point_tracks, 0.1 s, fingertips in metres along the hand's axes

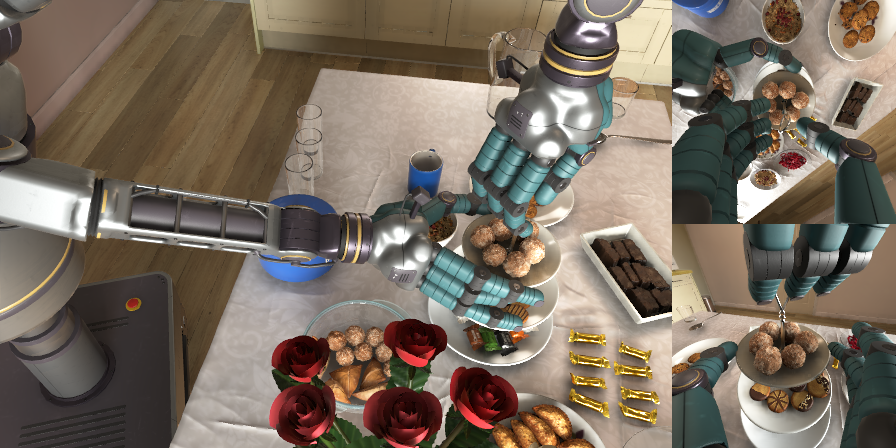R 278 42 948, 98 8 19, 7 75 -66, 158, tips 0 -96 232, 37 125 232, 0 90 234, -37 124 232. L 300 -39 860, 2 66 75, 88 -36 29, 43, tips 0 37 232, 37 -35 234, 0 -35 235, -37 -34 235. Camera 1705, -2 -66 -75
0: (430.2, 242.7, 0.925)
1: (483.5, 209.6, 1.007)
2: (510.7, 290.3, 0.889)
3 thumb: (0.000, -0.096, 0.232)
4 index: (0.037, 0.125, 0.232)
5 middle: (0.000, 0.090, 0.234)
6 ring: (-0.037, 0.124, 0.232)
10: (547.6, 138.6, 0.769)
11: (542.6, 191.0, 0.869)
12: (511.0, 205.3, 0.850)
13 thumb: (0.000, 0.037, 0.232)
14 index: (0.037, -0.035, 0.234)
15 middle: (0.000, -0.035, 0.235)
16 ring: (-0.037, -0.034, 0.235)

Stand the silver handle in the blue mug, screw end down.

0: (430.1, 242.9, 0.925)
1: (484.5, 212.9, 1.002)
2: (509.4, 286.8, 0.894)
3 thumb: (0.000, -0.087, 0.233)
5 middle: (0.000, 0.076, 0.236)
10: (547.6, 138.1, 0.770)
11: (543.1, 195.9, 0.862)
12: (510.7, 199.9, 0.858)
13 thumb: (0.000, 0.032, 0.232)
14 index: (0.037, -0.030, 0.234)
15 middle: (0.000, -0.029, 0.235)
16 ring: (-0.037, -0.029, 0.235)
